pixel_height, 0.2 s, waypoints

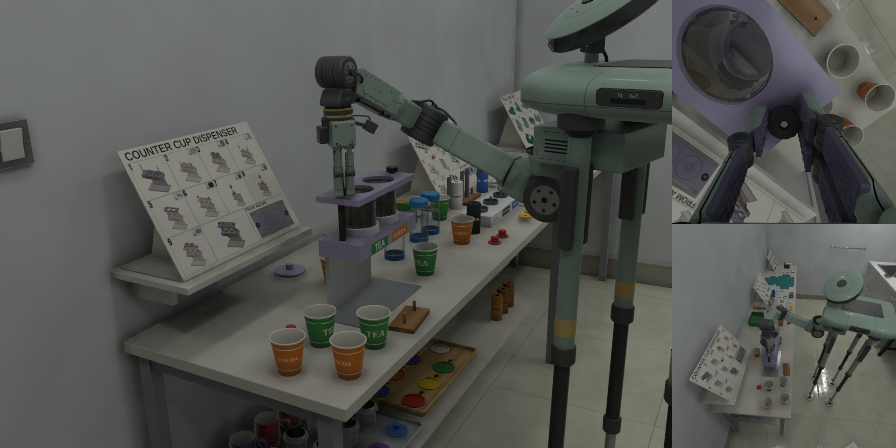R -3 357 1443, 1 100 -1, 25 -1 -97, 27. Base. Camera 682, -1 29 96, 100 4 0

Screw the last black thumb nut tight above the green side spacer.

R340185325501556500483 B500500500
